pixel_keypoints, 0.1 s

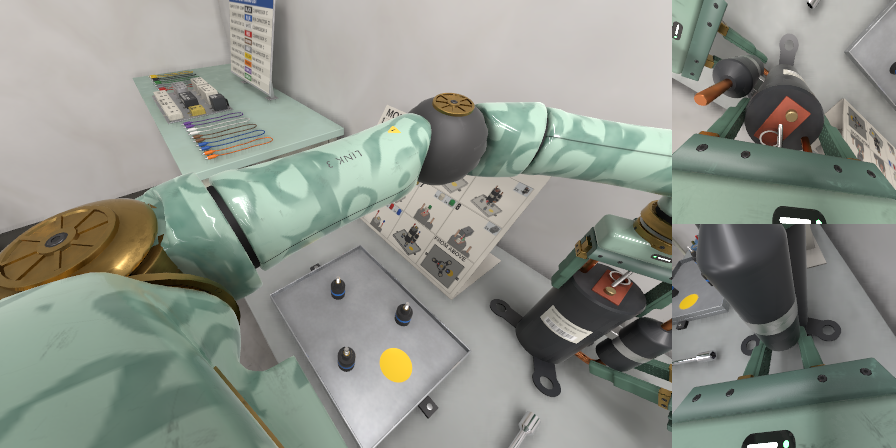R 439 224 431, -51 -8 86, 81 -40 44, 34. L 397 104 400, 0 73 69, -87 -34 36, 89. Base. Head 54 43. Camera 520, 0 -73 -69

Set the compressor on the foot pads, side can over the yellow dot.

R886767464765706474776677470 L843509444730575454815619458 B500500500
